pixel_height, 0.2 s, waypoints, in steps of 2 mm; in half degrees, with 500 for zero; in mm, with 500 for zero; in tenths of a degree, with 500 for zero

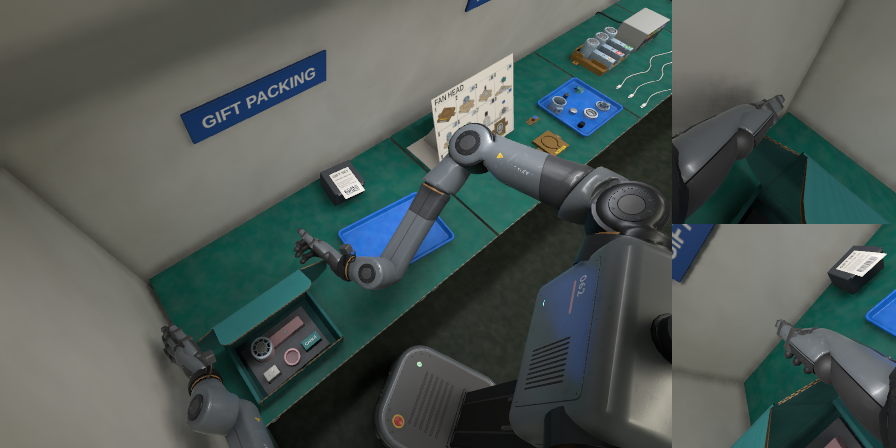R -88 839 371, -94 27 -19, -6 43 90, 0, tips 67 95 79, 27 81 105, 6 85 111, -16 79 105. L -282 861 203, 17 57 80, 98 -19 -8, 28, tips 58 -103 74, 33 -143 96, 6 -153 101, -23 -150 90. Base. Camera 1838, 2 87 50, 100 -2 0

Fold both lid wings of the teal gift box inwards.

R293265498503503503500t501500500i500500500m500500500r500500500 L212331490508501497501i500500500m500499499r501504505 B500500500
